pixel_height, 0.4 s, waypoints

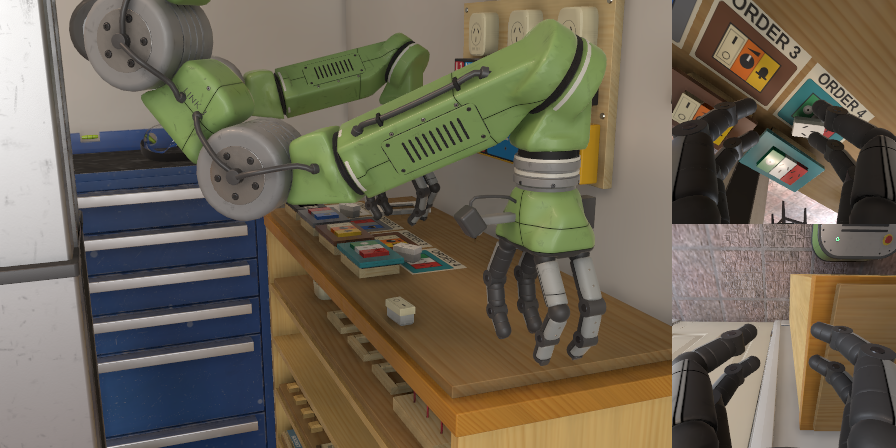R 192 293 685, 0 100 0, -33 0 94, 50, tips 18 -33 146, 18 33 147, -18 34 146, -18 -34 147. L 103 304 1249, -1 100 1, 82 1 -57, 52, tips 18 34 146, 18 -34 147, -18 -33 147, -18 34 146. Base. Camera 391, -1 25 97, 100 2 0

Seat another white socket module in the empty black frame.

R537334097500500500501t500500501i500500500m500500500r500500500 L413217084498512500499t500500500i500500500m500500500r500500500 B500500500
